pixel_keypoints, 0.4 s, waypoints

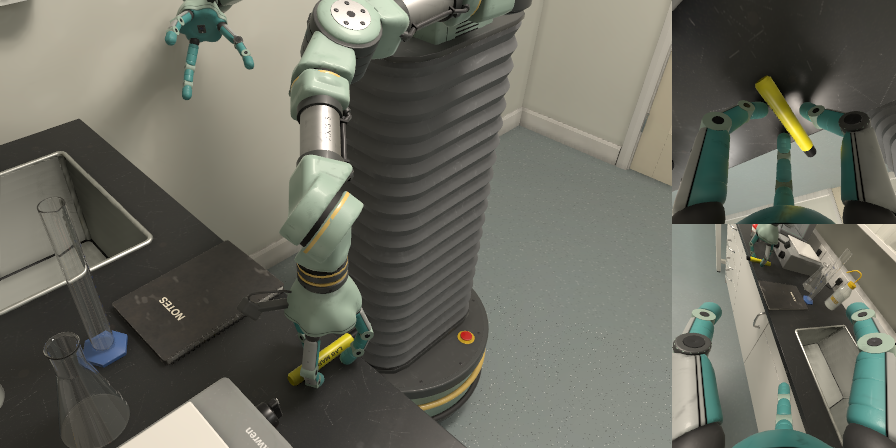R -238 -283 1064, 12 89 -44, -99 9 -8, 142, tips 0 -82 147, 71 41 147, -71 41 147. L -15 179 792, 0 78 62, -66 -46 59, 42, tips 0 29 147, 25 -15 147, -25 -14 147. Camera 648, -1 -78 -62

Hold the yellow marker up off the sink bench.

R365190500405259499328266501t500516499i485492500m515492500 L486604500476684495499715506t500492500i493505500m507504500
